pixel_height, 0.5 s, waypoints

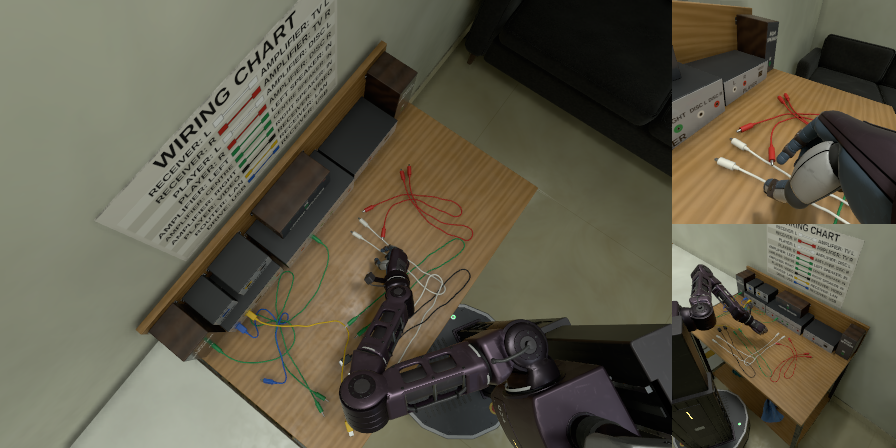R 118 1135 195, -41 87 28, 56 0 83, 10, tips 13 23 104, 13 55 106, 5 37 62, -8 34 56, -18 33 50. Base. Camera 1240, 0 97 24, 100 0 0

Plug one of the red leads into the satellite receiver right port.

R382242097499434500499t500500500i500500500m499500500r500500499l501500500 B500500500
